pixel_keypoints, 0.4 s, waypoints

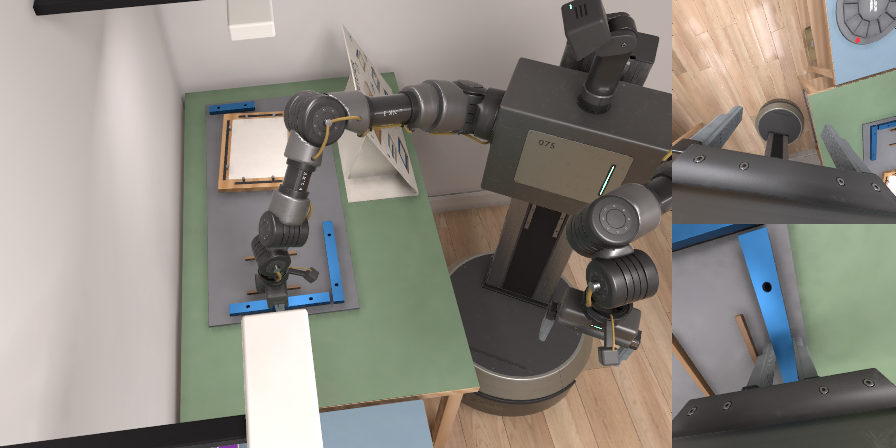R -134 186 1562, 2 60 80, 13 79 -59, 25. L 406 201 1093, 2 60 80, -92 -30 25, 110. Base. Camera 2166, -2 -60 -80

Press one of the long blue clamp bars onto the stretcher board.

R436558481440595478442605487 L763627500 B500500500
